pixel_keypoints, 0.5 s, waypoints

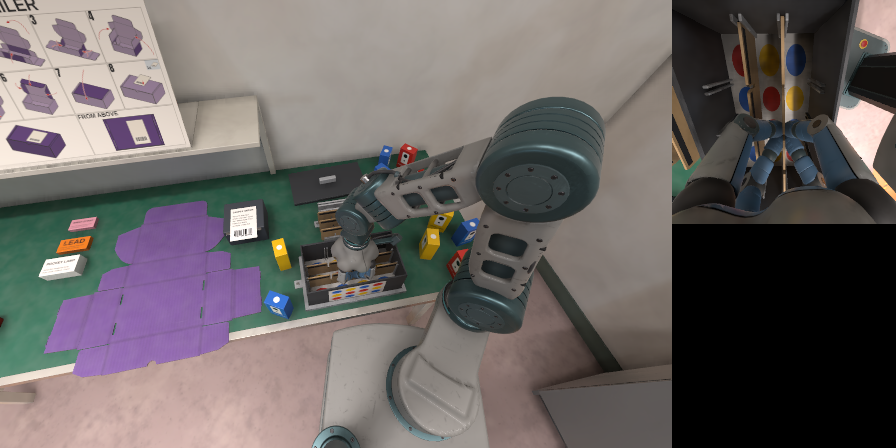R 44 126 726, 0 58 82, -57 67 -47, 4, tips 0 -12 156, 11 0 156, 0 11 156, -11 0 156. Base. Head 7 56. Camera 742, 0 -56 -83

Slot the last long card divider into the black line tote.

R518536505517566502514573507t500503498i493500497m500495497r507500496 E499499
